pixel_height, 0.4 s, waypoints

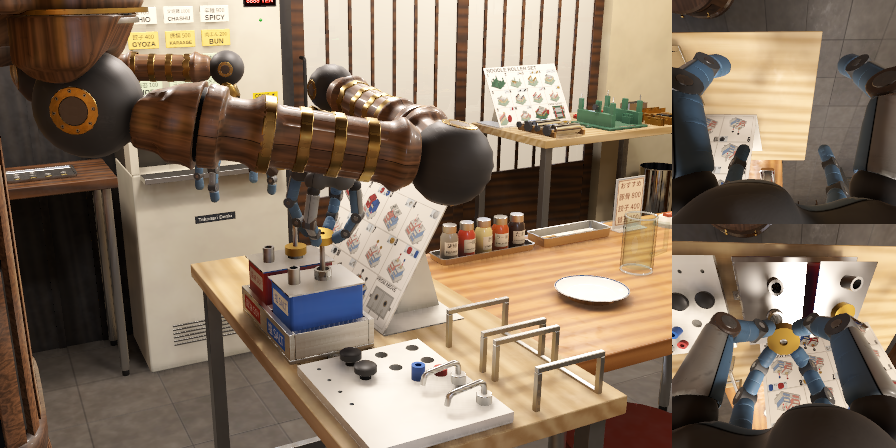R -34 433 1393, -8 98 18, 36 -14 92, 38, tips 0 -30 178, 29 -1 178, 0 28 178, -29 0 178. L -255 445 1819, 1 100 -1, -93 1 36, 176, tips 0 98 179, 97 0 179, 0 -98 179, -98 0 179. Base. Camera 639, -1 29 96, 100 2 0

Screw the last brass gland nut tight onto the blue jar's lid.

R322235197500500500485t500510496i486499493m500486493r515500493 L234185194500500500501t500500500i500500500m501499500r500501500 B500500500
